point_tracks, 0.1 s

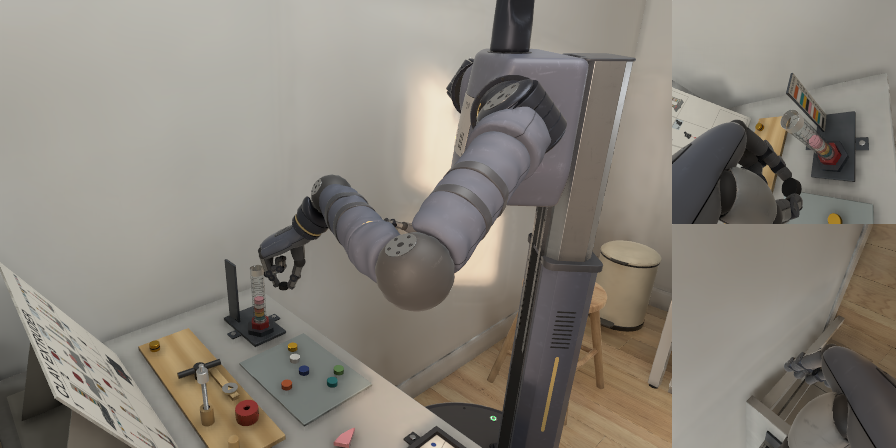R 124 39 1337, -97 -2 -25, -17 78 60, 96, tips 15 -12 123, 21 106 124, 4 106 125, -13 107 122, -28 104 102. L -104 114 996, 0 92 38, 97 10 -24, 7, tips 15 -32 124, 15 -62 125, 6 -45 64, -10 -41 58, -22 -41 52. Base. Camera 638, 0 -93 -38
0: (423.4, 238.4, 1.367)
1: (386.8, 220.7, 1.302)
2: (376.7, 253.9, 1.372)
3: (0.015, -0.012, 0.123)
4: (0.021, 0.106, 0.124)
5: (0.004, 0.106, 0.125)
6: (-0.013, 0.107, 0.122)
7: (-0.028, 0.104, 0.102)
10: (279.9, 224.8, 0.950)
11: (288.9, 281.6, 0.993)
12: (276.2, 279.9, 0.999)
13: (0.015, -0.032, 0.124)
14: (0.015, -0.062, 0.125)
15: (0.006, -0.045, 0.064)
16: (-0.010, -0.041, 0.058)
17: (-0.022, -0.041, 0.052)
base: (0.000, 0.000, 0.000)

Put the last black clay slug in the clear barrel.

0: (423.5, 238.3, 1.367)
1: (386.9, 220.6, 1.302)
2: (376.8, 253.9, 1.372)
10: (264.2, 206.0, 0.967)
11: (271.7, 262.7, 1.010)
12: (262.4, 261.5, 1.015)
13: (0.016, -0.039, 0.122)
14: (0.016, -0.055, 0.123)
16: (-0.010, -0.041, 0.059)
